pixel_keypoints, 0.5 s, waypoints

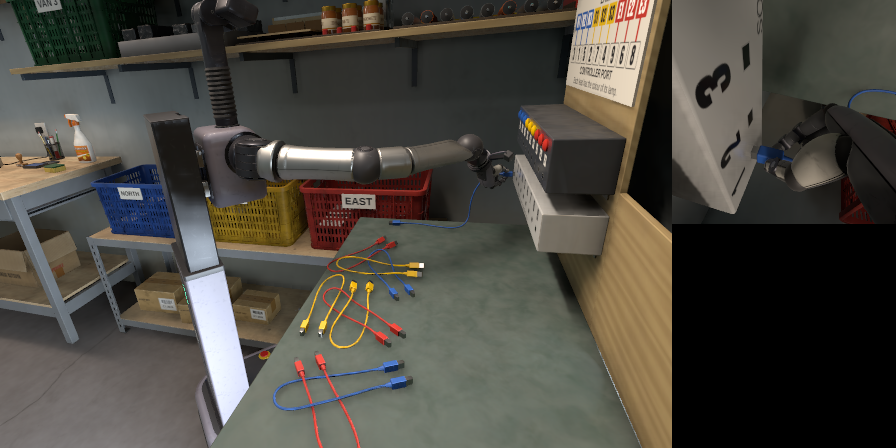R 497 -145 1129, 85 -21 49, -6 88 48, 1, tips 11 30 103, 13 48 106, 6 38 53, -8 36 47. Base. Camera 521, -7 -92 -39

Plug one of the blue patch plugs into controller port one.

R641434499669422501668427497t503519492i504478490m500500500r500500500 B500500500
